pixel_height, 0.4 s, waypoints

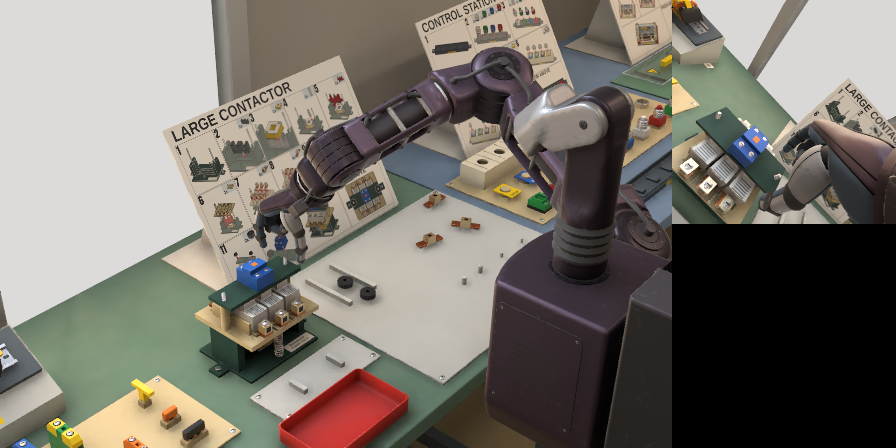R -88 823 1279, 1 100 0, -80 1 59, 39, tips 12 4 105, 12 74 105, 6 36 62, -8 34 56, -18 33 50. Base. Camera 979, 0 52 85, 100 1 0

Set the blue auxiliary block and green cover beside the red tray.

R253254163500511501499t500500500i500500500m500500500r500500500l501500499 B500500500
